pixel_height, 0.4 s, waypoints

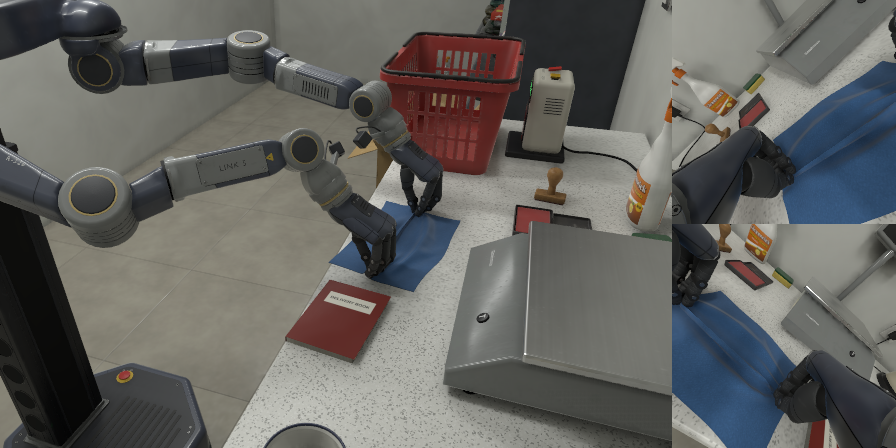R 62 535 747, 4 100 -1, 95 -4 -30, 0, tips 14 42 124, 20 49 125, 4 49 125, -13 47 122, -28 49 109. L 166 534 936, 3 100 -1, -89 3 45, 0, tips 14 -40 125, 23 -48 125, 3 -50 125, -13 -47 122, -28 -49 110. Camera 550, 0 52 85, 100 1 0

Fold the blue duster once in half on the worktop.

R373255031500500501501t503519492i499488495m501494497r500500500l500500500 L418210010500500500500t503477491i497512495m501506497r500500500l500500500
